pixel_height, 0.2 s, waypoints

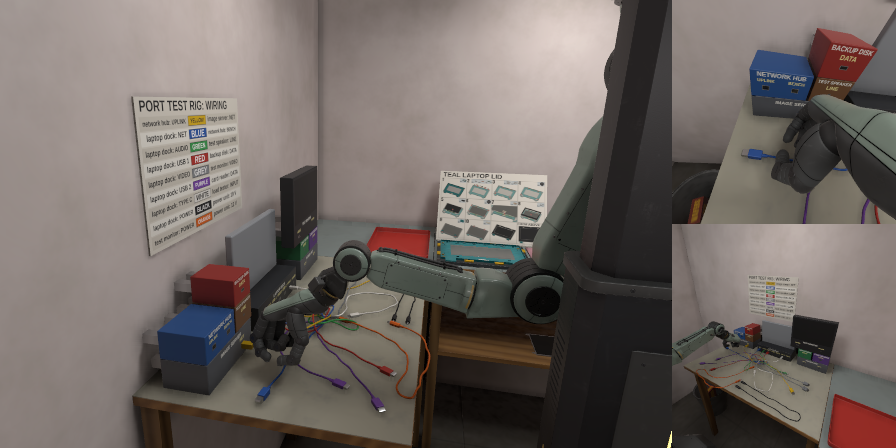R -118 506 765, -17 91 -38, -85 6 52, 6, tips 23 38 129, 24 74 130, 8 53 89, -13 48 80. Base. Camera 545, 0 27 96, 100 -1 0

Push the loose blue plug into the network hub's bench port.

R273369031499489500499t500500500i500500500m500500501r500500500
